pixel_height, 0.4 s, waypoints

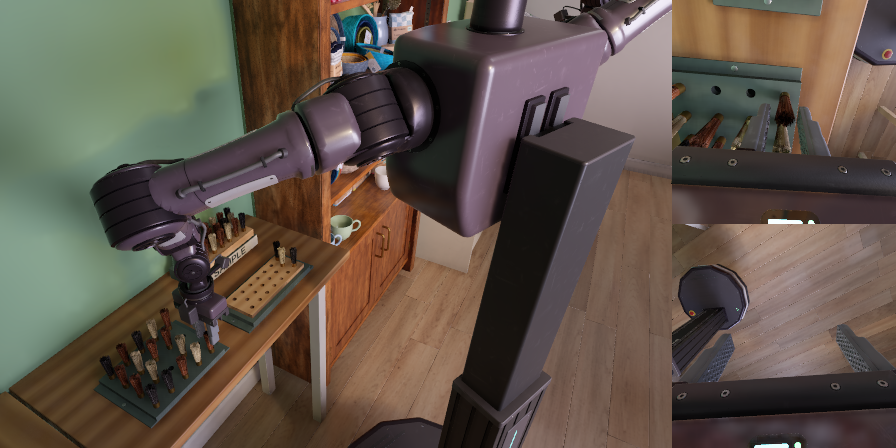R 609 348 1157, 0 100 0, 79 0 61, 110. L -279 767 691, 0 100 0, 87 0 -50, 29. Base. Camera 839, 0 56 83, 100 -1 0

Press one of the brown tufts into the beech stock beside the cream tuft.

R574082491 L206333073500500500471 B500500500
